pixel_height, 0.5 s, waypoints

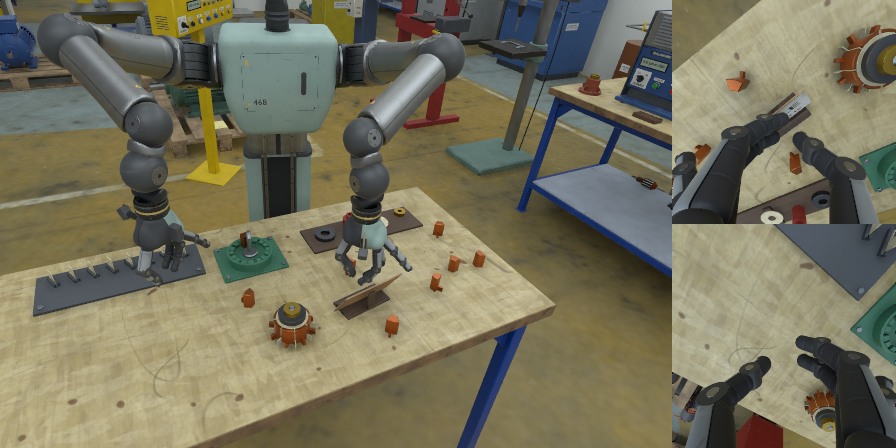R -316 615 682, -1 100 0, 41 0 91, 29, tips 0 -24 145, 23 22 147, 0 23 147, -23 102 129. L 87 646 742, 1 100 0, -98 1 17, 14, tips 0 19 145, 23 -4 147, 0 -12 147, -23 -102 129. Base. Camera 771, 3 57 82, 100 -5 0

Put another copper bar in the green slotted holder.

R165271155500500500501t500500500i500500500m500500500r500500500 L360271124500500500491t500496499i500503499m500506499r500500500 B500500500
